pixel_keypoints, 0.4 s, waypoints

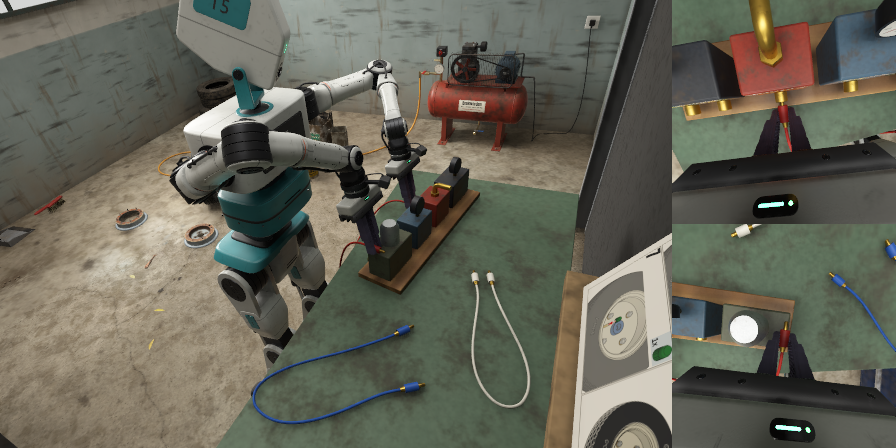R 101 61 1122, 29 83 47, -60 54 -59, 16. L 246 -69 1384, 26 84 48, -60 53 -59, 16. Base. Camera 853, -11 -79 -60

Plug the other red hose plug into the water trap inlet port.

R524480510537534505533540514 L570420494576471497579467490 B500500500
